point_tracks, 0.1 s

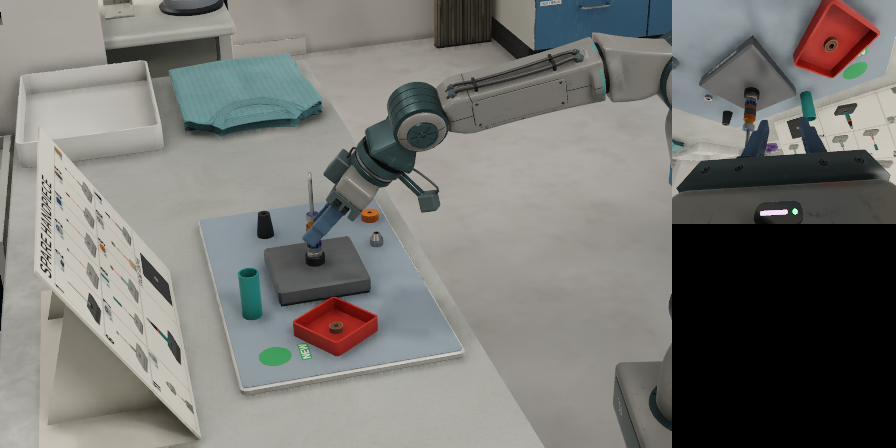R -24 4 1546, -58 63 52, -26 46 -85, 43. Base. Camera 852, -5 -88 -47
0: (368.9, 168.9, 1.484)
1: (323.7, 215.8, 1.573)
2: (311.1, 236.9, 1.519)
base: (0.000, 0.000, 0.000)

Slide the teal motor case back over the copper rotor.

0: (335.0, 184.7, 1.477)
1: (291.5, 230.6, 1.567)
2: (277.8, 252.5, 1.513)
